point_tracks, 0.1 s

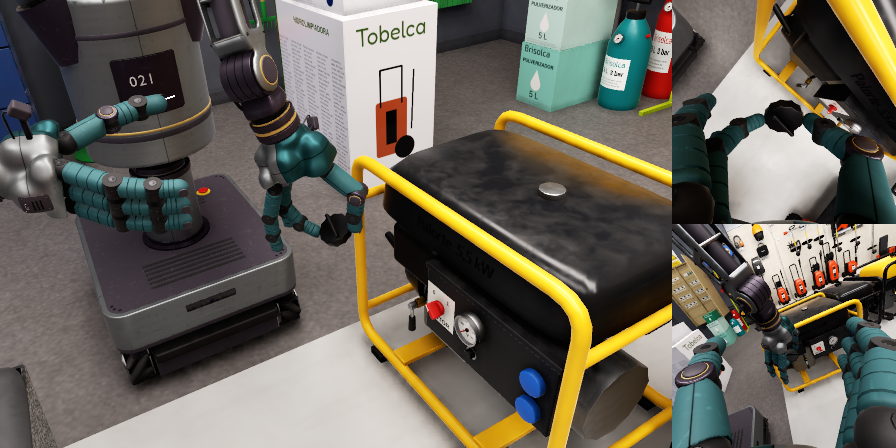R -278 -114 893, 94 -17 29, 32 76 -57, 202, tips 0 -119 232, 37 116 235, 0 116 235, -37 116 235. L -8 1 1136, 39 71 58, 87 -10 -47, 64, tips 0 48 231, 37 -124 232, 0 -45 234, -37 -124 232. Camera 1195, -6 -84 -53
0: (79.1, 162.0, 0.857)
1: (151.1, 106.7, 0.956)
2: (170.7, 202.6, 0.829)
3: (0.000, -0.119, 0.232)
4: (0.037, 0.116, 0.235)
5: (0.000, 0.116, 0.235)
6: (-0.037, 0.116, 0.235)
10: (306.0, 178.2, 1.067)
11: (349.7, 221.2, 1.116)
12: (313.2, 225.3, 1.156)
13: (0.000, 0.048, 0.231)
14: (0.037, -0.124, 0.232)
15: (0.000, -0.045, 0.234)
16: (-0.037, -0.124, 0.232)

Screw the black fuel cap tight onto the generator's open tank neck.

0: (79.1, 161.5, 0.857)
1: (151.4, 106.5, 0.956)
2: (170.5, 202.5, 0.829)
10: (313.4, 148.0, 1.056)
11: (350.6, 199.1, 1.096)
12: (318.6, 204.8, 1.124)
13: (0.000, 0.019, 0.224)
15: (0.000, -0.003, 0.220)
